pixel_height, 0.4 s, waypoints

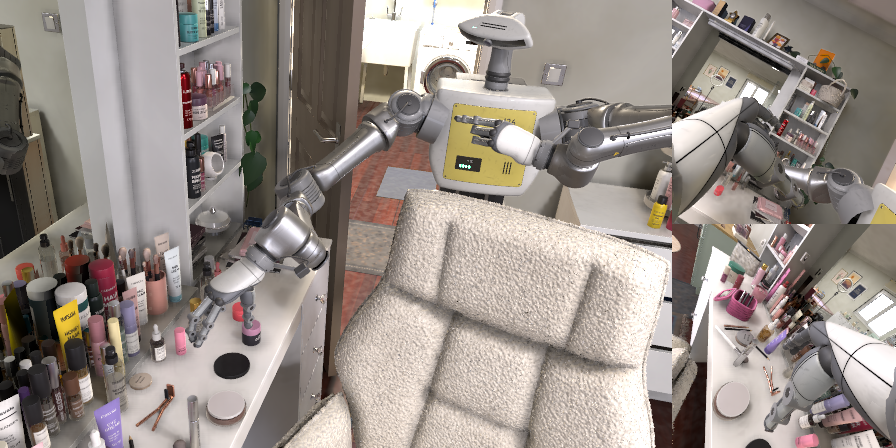R -178 725 929, -17 98 -7, -76 -17 -62, 104, tips 9 -10 133, 26 112 135, 7 113 135, -11 44 72. L 345 391 1283, -52 16 84, 80 44 41, 74, tips 9 10 133, 16 -112 134, 7 -47 81, -11 -43 72. Camera 921, 3 45 89, 100 -6 0

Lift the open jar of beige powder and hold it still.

R224362147507479484500t500500500m500500500r500500500 L468097602546498518499t500500500i500500501m500500500r500500499
